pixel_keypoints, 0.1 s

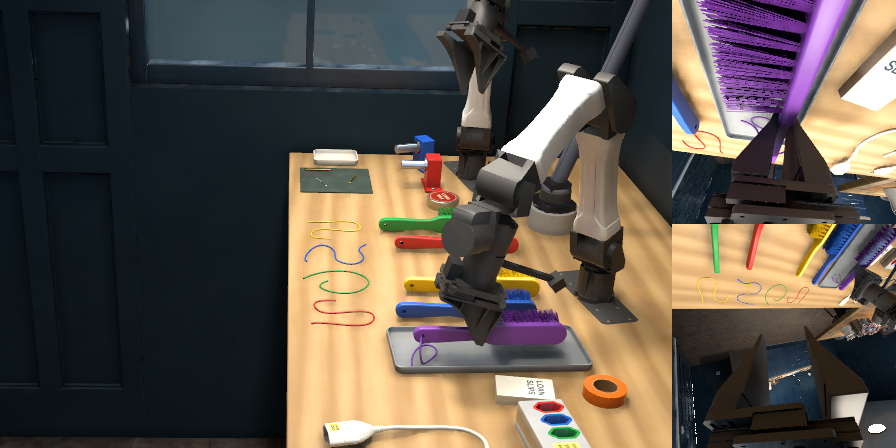R 257 -255 1842, -38 91 -14, 60 13 -79, 45. L 224 174 1526, -31 88 37, 7 40 -91, 12. Camera 812, 4 -91 -40

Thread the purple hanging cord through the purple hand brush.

R658210500 L670579503643684506640673500
